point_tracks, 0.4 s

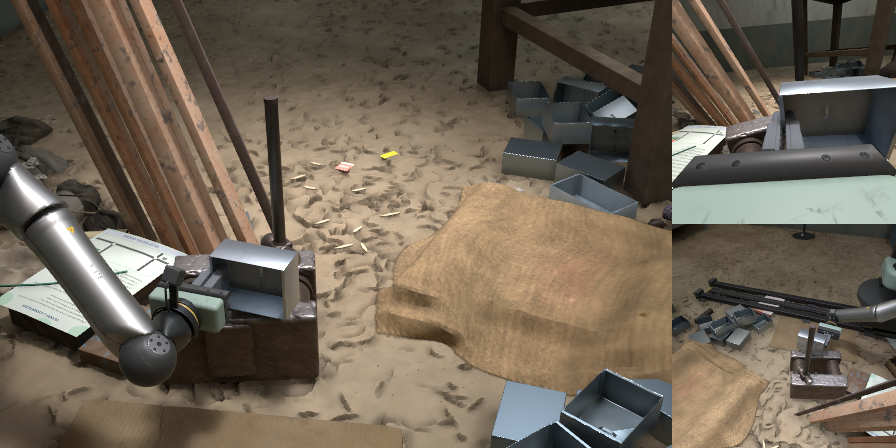R -185 75 1350, 32 -48 82, 95 14 -28, 4. Base. Camera 951, -2 -86 -51
0: (181.8, 314.1, 1.252)
1: (210.1, 269.4, 1.353)
2: (224.1, 271.8, 1.347)
base: (0.000, 0.000, 0.000)

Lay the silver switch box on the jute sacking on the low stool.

0: (176.0, 287.0, 1.227)
1: (203.4, 251.4, 1.335)
2: (215.6, 252.8, 1.330)
